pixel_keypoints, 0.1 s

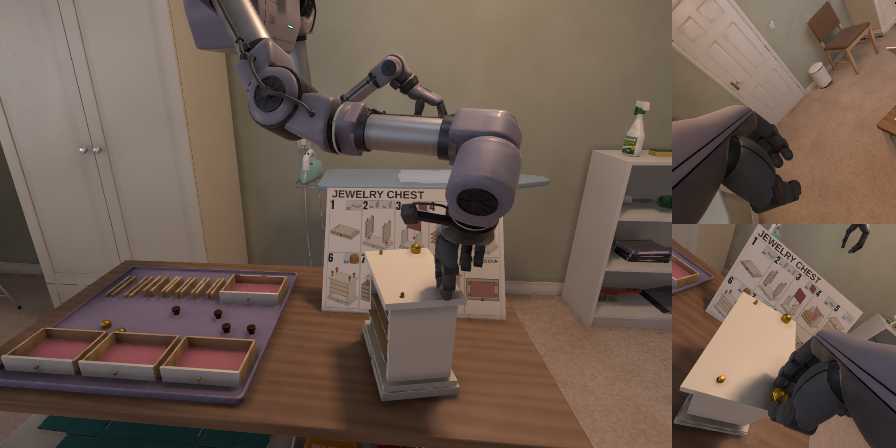R 174 97 596, 1 94 34, 17 -34 93, 15, tips 15 30 124, 22 60 125, 5 59 126, -11 40 66, -27 38 59. L 299 -300 1192, 14 92 38, -95 1 32, 25, tips 15 -27 124, 22 -67 125, 5 -66 125, -13 -67 122, -32 -68 110. Base. Camera 1329, -2 -94 -35

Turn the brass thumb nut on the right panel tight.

R614484501605595516610588487t502519495i499491497m500494496r500500497l500500497 L591297500584358501601356499t500500500i500500501m500500500r500500500l500500500
